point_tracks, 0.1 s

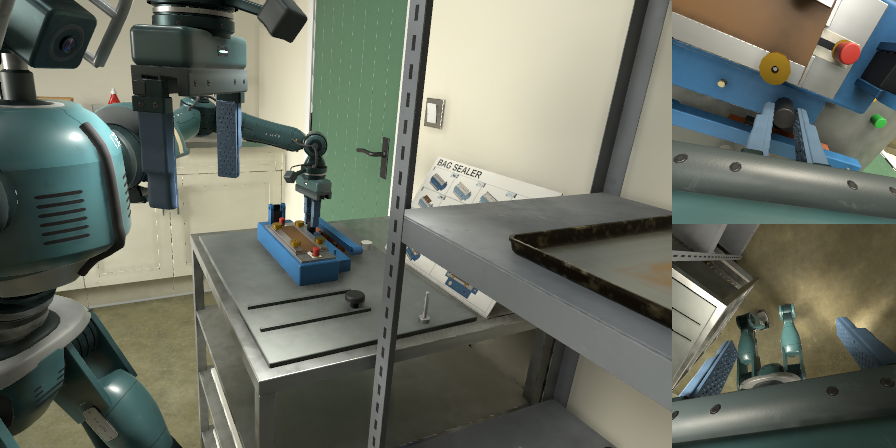R -121 -42 416, -5 95 31, -21 30 -93, 110. L -67 -9 1268, -6 95 31, -56 -29 78, 23. Base. Camera 481, 5 -95 -31
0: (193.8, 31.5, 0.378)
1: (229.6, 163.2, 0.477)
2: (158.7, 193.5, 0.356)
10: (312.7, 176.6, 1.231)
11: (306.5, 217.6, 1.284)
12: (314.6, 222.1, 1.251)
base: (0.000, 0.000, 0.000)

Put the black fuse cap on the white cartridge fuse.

0: (193.7, 31.8, 0.379)
1: (229.5, 163.4, 0.477)
2: (158.6, 193.6, 0.356)
10: (312.9, 176.7, 1.231)
11: (301.6, 217.7, 1.280)
12: (319.6, 222.0, 1.255)
